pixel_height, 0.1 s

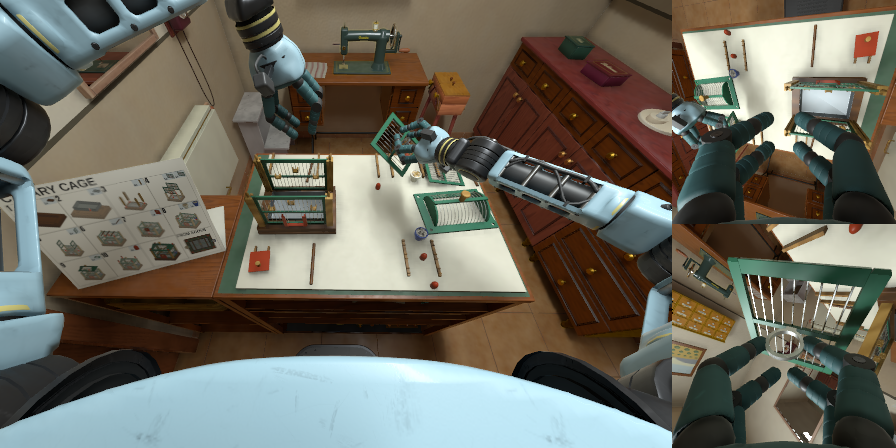R 183 391 527, -48 36 80, -64 48 -60, 34, tips 18 -24 131, 19 26 131, -19 11 127, -19 -11 127. L -64 259 393, 27 96 0, -96 27 2, 20, tips 19 18 131, 19 -18 131, -19 -18 131, -19 18 131. Base. Head 0 57. Camera 637, 0 84 54, 100 0 0

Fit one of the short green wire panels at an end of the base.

R377146257504471530485t500510498i500484496m500500500 L315131357500498495501t500500500i500500500m500500500r500500500 B500500500
